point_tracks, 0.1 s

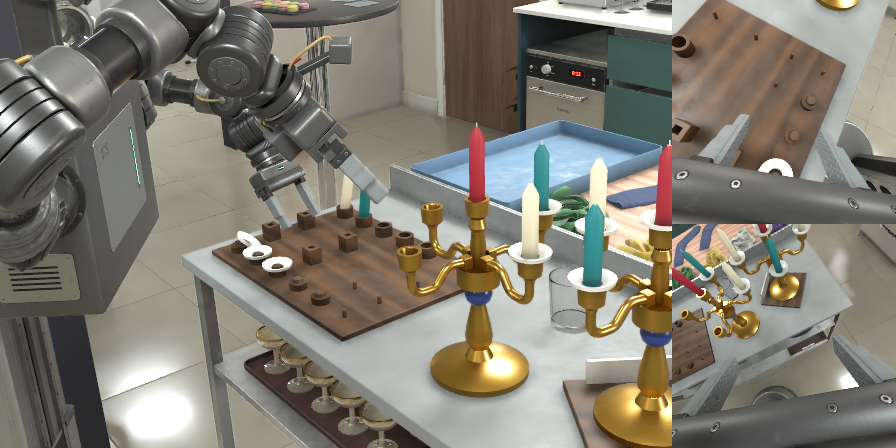R 23 -62 1085, 62 57 54, 36 41 -84, 110. L -76 -15 1943, 49 87 -4, -64 33 -69, 79. Camera 889, -7 -92 -39
0: (288.6, 104.8, 1.020)
1: (334.5, 151.4, 1.140)
2: (376.4, 191.6, 1.031)
10: (270.7, 166.1, 1.948)
11: (282.5, 223.6, 1.909)
12: (314.2, 208.2, 1.978)

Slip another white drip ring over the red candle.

0: (288.8, 105.1, 1.020)
1: (334.8, 151.7, 1.139)
2: (376.6, 191.9, 1.030)
10: (254.6, 177.7, 1.985)
11: (265.7, 234.2, 1.945)
12: (298.3, 218.5, 2.012)
